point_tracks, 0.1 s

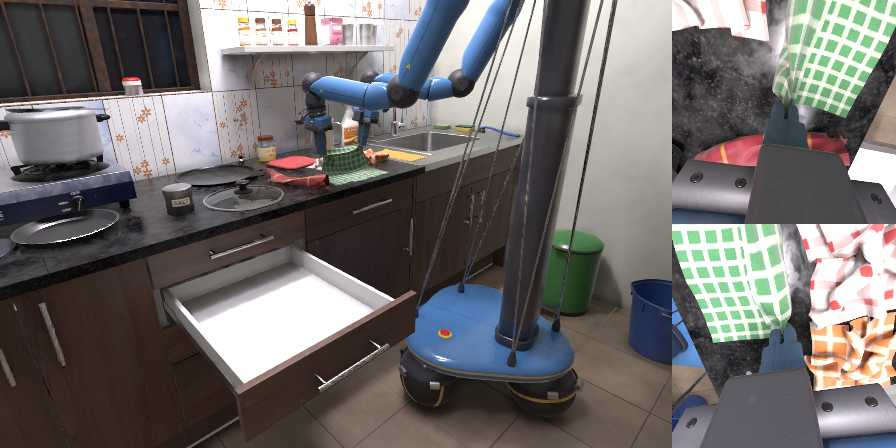R 101 -317 1523, -11 94 32, -65 -31 69, 2. L -51 -263 1405, 11 87 49, 65 31 -69, 2. Base. Camera 1182, -4 -93 -37
0: (365.5, 108.4, 1.485)
1: (363.2, 141.2, 1.515)
2: (359.2, 140.2, 1.531)
10: (316.2, 115.1, 1.347)
11: (322.6, 149.4, 1.398)
12: (318.7, 148.3, 1.413)
base: (0.000, 0.000, 0.000)

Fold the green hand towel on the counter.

0: (369.6, 111.7, 1.472)
1: (365.7, 144.3, 1.509)
2: (361.9, 143.0, 1.523)
10: (320.5, 118.7, 1.336)
11: (325.1, 152.9, 1.392)
12: (321.5, 151.4, 1.406)
